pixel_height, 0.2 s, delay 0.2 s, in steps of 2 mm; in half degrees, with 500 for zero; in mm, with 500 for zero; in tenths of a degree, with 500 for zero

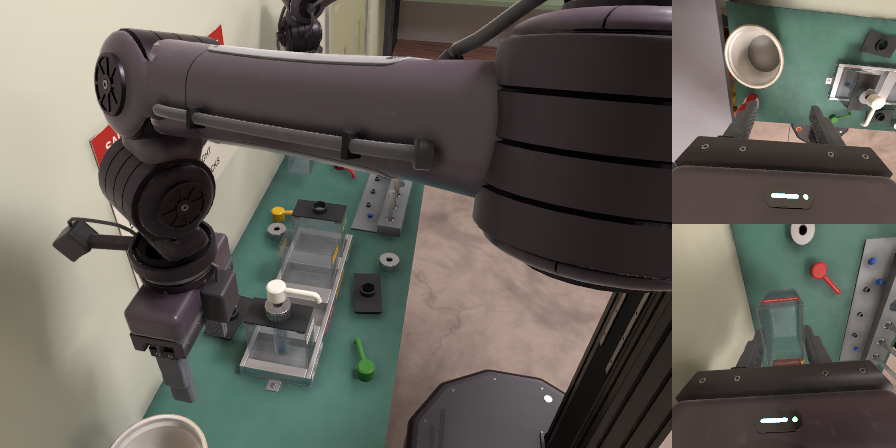R -69 568 1011, -1 100 0, 98 1 -21, 48. L -134 439 329, 0 100 0, 21 0 98, 69. Base. Camera 1434, 0 63 77, 100 0 0

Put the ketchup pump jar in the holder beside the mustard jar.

R300126460502465501496 L200355498 B500500500
